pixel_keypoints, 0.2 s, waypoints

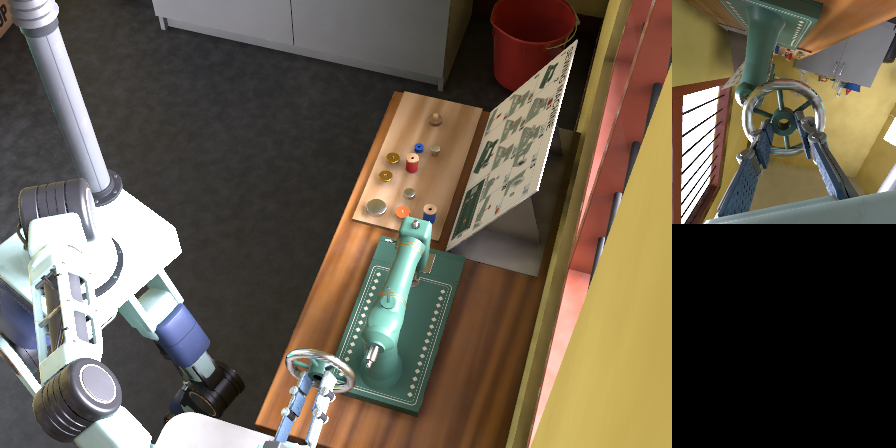R -35 269 1514, 30 -77 57, -82 10 57, 35. Base. Camera 1547, -2 -60 -80

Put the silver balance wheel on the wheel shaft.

R482846496515748498494748493 B500500500
